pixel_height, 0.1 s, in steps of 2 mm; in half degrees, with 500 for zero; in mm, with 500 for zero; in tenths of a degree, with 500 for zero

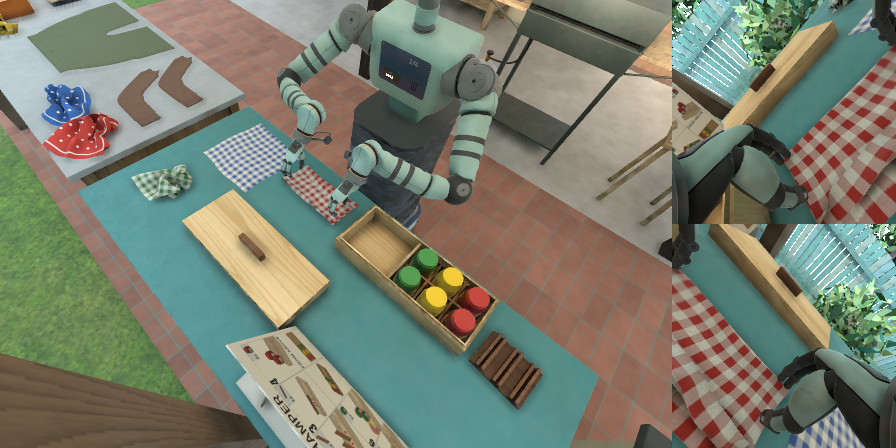R -87 822 766, 3 100 4, -70 5 -71, 39, tips 13 14 104, 18 65 105, 4 65 105. L 66 823 615, 4 100 3, 69 -5 72, 39, tips 13 -14 104, 18 -64 105, 3 -65 105. Base. Camera 1646, 6 83 55, 100 -7 0

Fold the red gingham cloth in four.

R290174408497500502501t500499500i499500500m500501500 L333211408498500502501t500501500i500499500m500500501 B500500500
